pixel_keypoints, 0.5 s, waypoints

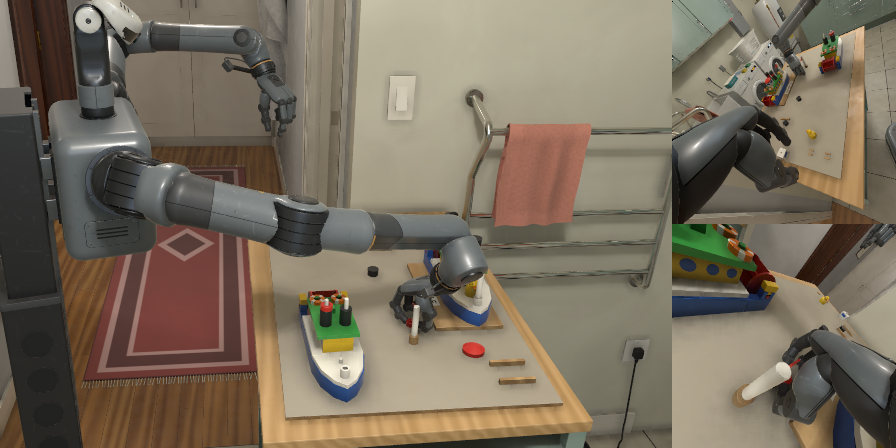R 159 211 1526, -4 90 43, -60 -37 71, 8, tips 17 28 107, 25 62 109, 6 44 68, -13 40 59. L -155 -245 1874, -6 91 42, -78 -30 54, 19, tips 16 -22 124, 26 -71 125, 6 -44 75, -13 -40 66. Base. Camera 1711, 4 -90 -42

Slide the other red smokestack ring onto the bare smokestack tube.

R579523472577605475571599471t501502499i500497499m500500498r500501499 L440287500432352501446359499t500501500i500500500m500500500r500500500 B500500500
